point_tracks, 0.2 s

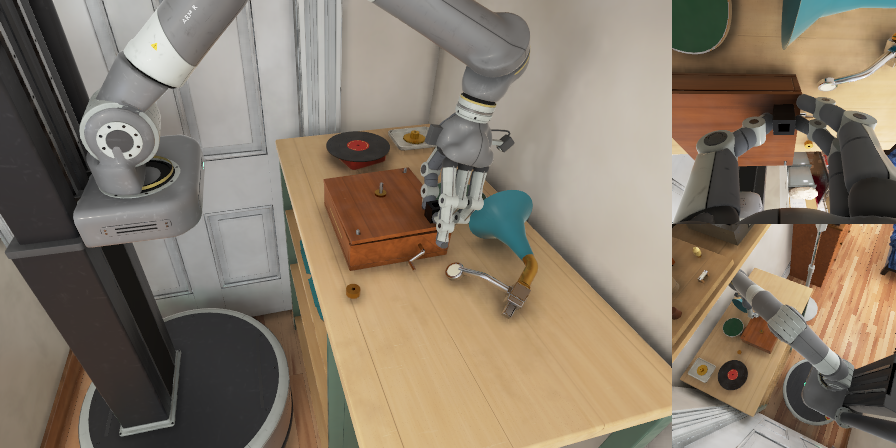R 184 -32 762, -22 83 52, 22 56 -80, 22, tips 0 -24 175, 30 25 178, 0 21 177, -30 98 175. Base. Camera 550, 1 -78 -62
0: (458.1, 146.4, 0.699)
1: (429.6, 200.3, 0.778)
2: (438.9, 212.0, 0.745)
3: (0.000, -0.024, 0.175)
4: (0.030, 0.025, 0.178)
5: (0.000, 0.021, 0.177)
6: (-0.030, 0.098, 0.175)
base: (0.000, 0.000, 0.000)

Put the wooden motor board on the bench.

0: (459.7, 140.9, 0.694)
1: (431.9, 197.8, 0.766)
2: (437.9, 205.2, 0.745)
3: (0.000, 0.005, 0.162)
4: (0.030, -0.002, 0.167)
5: (0.000, -0.001, 0.168)
6: (-0.030, 0.097, 0.175)
